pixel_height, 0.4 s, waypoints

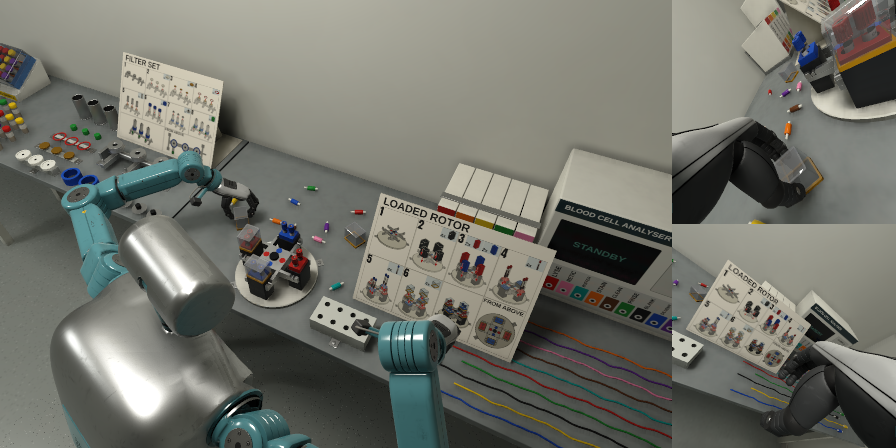R 160 780 401, 0 100 0, 71 0 71, 51, tips 15 14 124, 21 79 125, 4 80 125. L -285 1050 1004, 1 100 1, -97 1 -23, 38, tips 15 -19 124, 21 -72 126, 4 -72 125. Base. Camera 1092, 0 74 68, 100 0 0

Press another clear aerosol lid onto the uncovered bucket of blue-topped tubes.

R427356311500500500499t500500500i500500500m500500500 L240211049500500500482t503467490i499521494m500509497 B500500500
